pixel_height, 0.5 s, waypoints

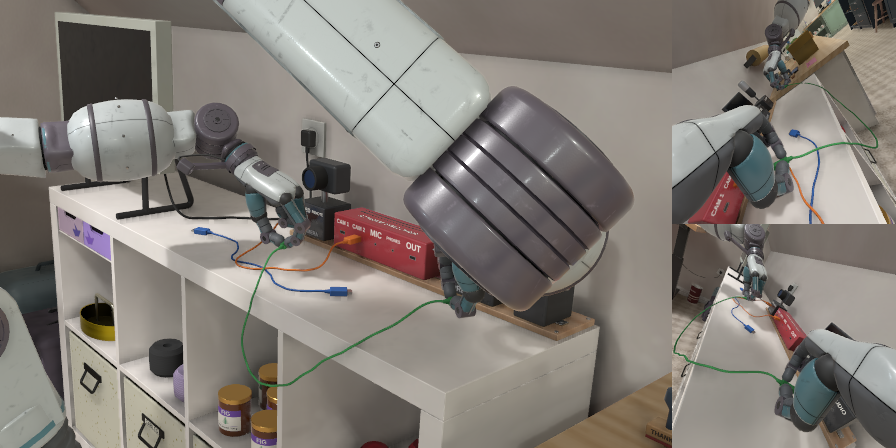R 191 433 1089, -2 96 28, -17 -28 94, 0, tips 25 45 133, 27 71 135, 9 56 79. L -74 434 1349, 27 96 -1, -80 23 55, 0, tips 24 -44 133, 27 -69 136, 9 -55 82. Camera 493, 1 28 96, 100 -3 0

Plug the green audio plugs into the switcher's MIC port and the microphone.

R475293065515459497501t500503498i500496498m500500500 L343243069498522494501t500496498i501505497m500499497
